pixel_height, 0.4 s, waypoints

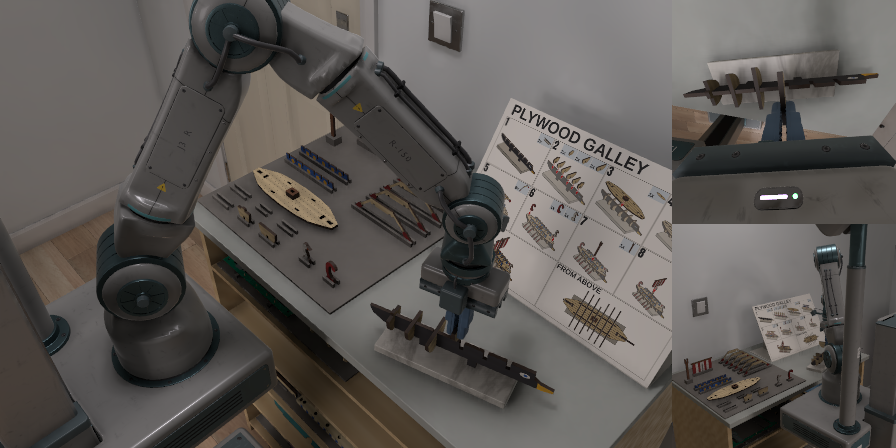R 141 732 619, -1 100 1, 85 2 -53, 5. Base. Camera 840, -3 65 76, 100 5 0

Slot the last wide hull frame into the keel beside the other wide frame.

R459334094500500499495 B500500500
